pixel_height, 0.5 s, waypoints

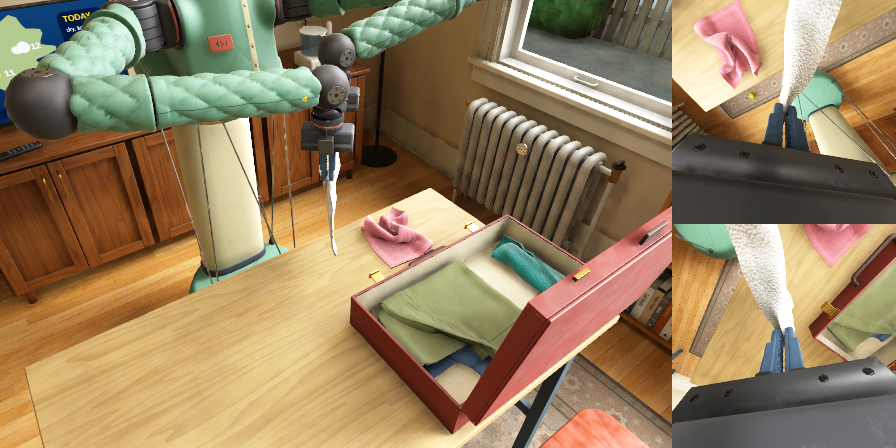R -14 615 938, 0 100 0, 100 0 -9, 5. L 5 616 1134, 0 100 0, -100 0 10, 5. Base. Camera 939, 0 63 78, 100 -1 0

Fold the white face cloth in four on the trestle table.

R327173324500500500502 L335132323500500500502 B500500500
